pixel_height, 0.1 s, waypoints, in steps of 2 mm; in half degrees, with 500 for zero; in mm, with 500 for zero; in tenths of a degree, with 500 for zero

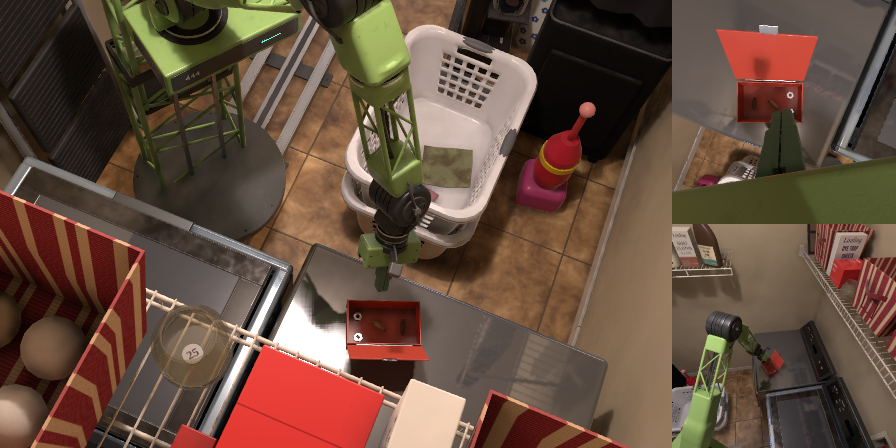R 172 1625 588, -7 89 -45, -95 -19 -23, 0. Base. Camera 1801, 5 91 41, 100 -5 0

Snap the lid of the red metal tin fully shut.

R379302088498501500501 B500500500
